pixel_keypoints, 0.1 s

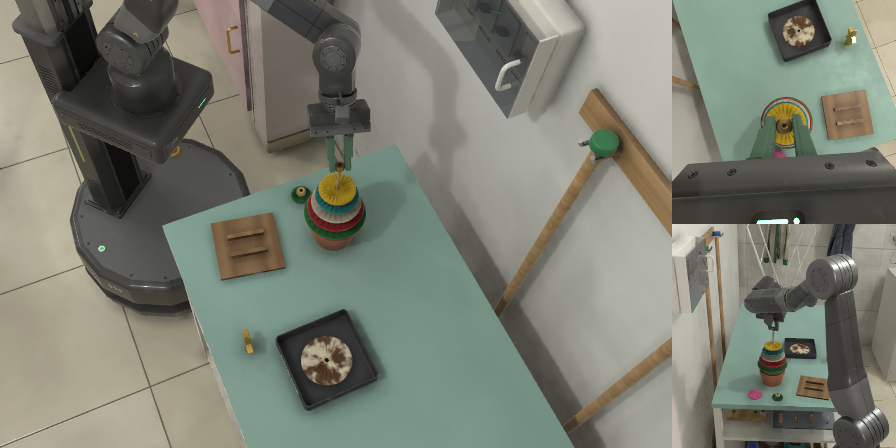R 7 -114 1424, 3 83 56, -98 12 -13, 20. Base. Camera 1454, 5 -49 -87

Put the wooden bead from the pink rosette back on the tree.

R500329508511413508494416508 B500500500
